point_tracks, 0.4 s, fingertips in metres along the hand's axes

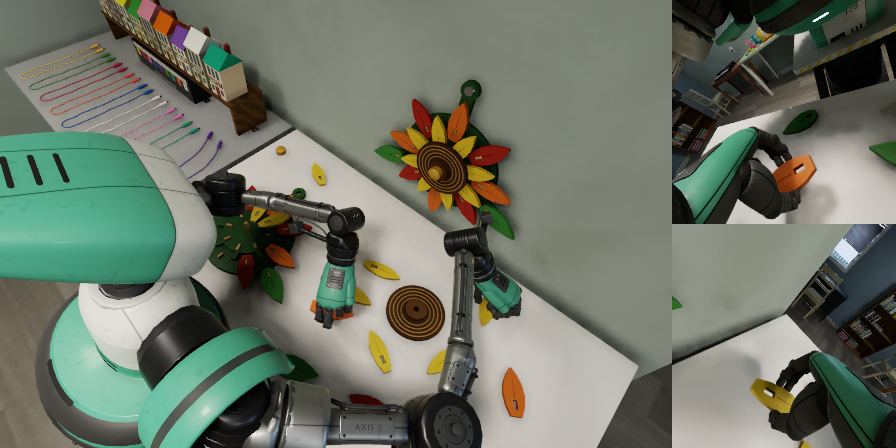R 349 181 847, 2 61 80, 87 38 -31, 31, tips 15 21 124, 23 67 125, 7 68 125, -10 40 60, -21 40 54. L -16 191 840, 0 61 79, 22 -77 60, 38, tips 14 -16 124, 24 -69 125, 6 -69 125, -10 -40 60, -21 -40 54. Base. Camera 855, 0 -61 -79
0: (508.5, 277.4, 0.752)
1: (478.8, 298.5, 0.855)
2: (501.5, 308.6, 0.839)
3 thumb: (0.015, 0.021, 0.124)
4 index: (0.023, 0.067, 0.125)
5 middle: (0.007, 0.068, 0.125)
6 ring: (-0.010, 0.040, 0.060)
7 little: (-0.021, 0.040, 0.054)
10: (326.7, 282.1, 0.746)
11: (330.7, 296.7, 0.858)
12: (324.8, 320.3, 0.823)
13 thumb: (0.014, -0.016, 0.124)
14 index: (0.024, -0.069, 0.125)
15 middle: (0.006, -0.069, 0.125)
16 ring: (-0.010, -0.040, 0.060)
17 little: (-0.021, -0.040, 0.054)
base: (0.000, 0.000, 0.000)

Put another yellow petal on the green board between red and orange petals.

0: (466.5, 261.9, 0.769)
1: (444.6, 287.5, 0.867)
2: (460.9, 290.9, 0.861)
3 thumb: (0.015, 0.034, 0.122)
4 index: (0.023, 0.061, 0.123)
5 middle: (0.006, 0.061, 0.123)
6 ring: (-0.010, 0.041, 0.058)
7 little: (-0.021, 0.041, 0.053)
10: (311.6, 256.1, 0.771)
11: (313.6, 276.5, 0.879)
12: (314.6, 293.0, 0.853)
13 thumb: (0.015, -0.029, 0.123)
14 index: (0.023, -0.063, 0.124)
15 middle: (0.006, -0.064, 0.123)
16 ring: (-0.010, -0.041, 0.057)
17 little: (-0.021, -0.041, 0.052)
